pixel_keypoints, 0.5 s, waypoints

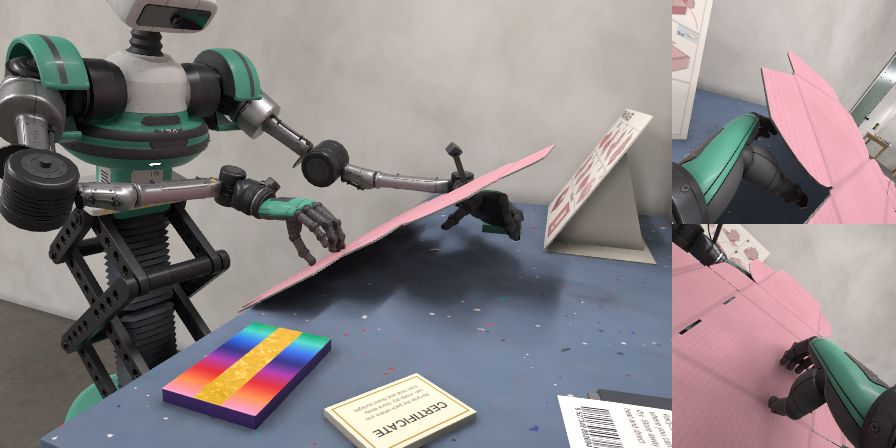R -21 49 963, 49 87 -2, 76 -43 -48, 51, tips 14 14 124, 21 80 125, 4 79 125, -12 80 122, -27 82 109. L 257 -1 959, -51 49 -71, -79 5 61, 96, tips 15 12 123, 21 -106 124, 4 -106 126, -12 -107 122, -28 -104 102. Base. Camera 1089, 1 -97 -25

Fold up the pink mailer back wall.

R458460499478554495500536503t506504500i500497500m499500500r500500500 L660456500612503500673498500t500500500i500500500m500500500 B500500500
